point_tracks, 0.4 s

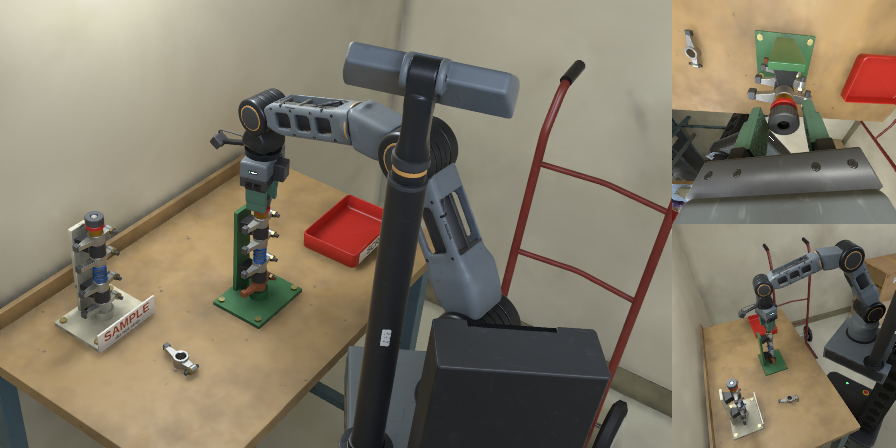R -142 -50 1655, -8 80 59, 31 -54 78, 43. Base. Camera 1202, 8 -80 -59
0: (262.5, 143.4, 1.584)
1: (254.4, 205.8, 1.631)
2: (267.0, 188.6, 1.680)
base: (0.000, 0.000, 0.000)

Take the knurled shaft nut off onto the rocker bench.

0: (262.3, 143.6, 1.585)
1: (258.7, 200.0, 1.648)
2: (262.5, 194.5, 1.663)
